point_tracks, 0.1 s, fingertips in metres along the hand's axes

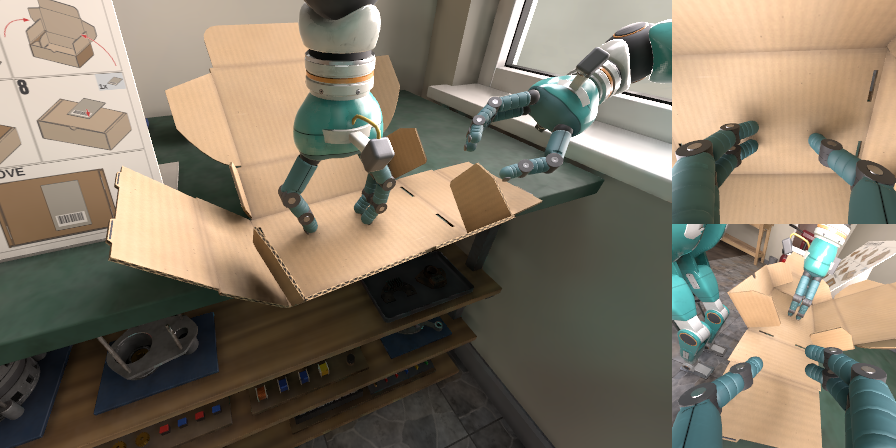R 214 -95 403, -81 58 -1, -56 -76 33, 46, tips 0 -32 146, 12 31 147, -12 31 147. L 2 -11 364, -1 75 66, -92 25 -29, 54, tips 0 36 145, 12 -35 146, -12 -36 147. Base. Head -27 38. Camera 1035, 0 -79 -61
0: (563.1, 102.1, 0.405)
1: (510.3, 170.3, 0.393)
2: (475.2, 137.0, 0.414)
3 thumb: (0.000, -0.032, 0.146)
4 index: (0.012, 0.031, 0.147)
5 middle: (-0.012, 0.031, 0.147)
10: (338.1, 117.8, 0.285)
11: (307.9, 221.6, 0.353)
12: (363.8, 207.2, 0.375)
13 thumb: (0.000, 0.036, 0.145)
14 index: (0.012, -0.035, 0.146)
15 middle: (-0.012, -0.036, 0.147)
base: (0.000, 0.000, 0.000)
head: (-0.471, 0.664)

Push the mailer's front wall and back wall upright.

0: (556.8, 113.0, 0.417)
1: (511.4, 173.7, 0.388)
2: (472.6, 147.4, 0.423)
3 thumb: (0.000, -0.032, 0.145)
4 index: (0.012, 0.031, 0.146)
10: (343.3, 129.9, 0.291)
11: (306.8, 230.6, 0.357)
12: (369.7, 214.8, 0.383)
13 thumb: (0.000, 0.036, 0.146)
14 index: (0.012, -0.057, 0.148)
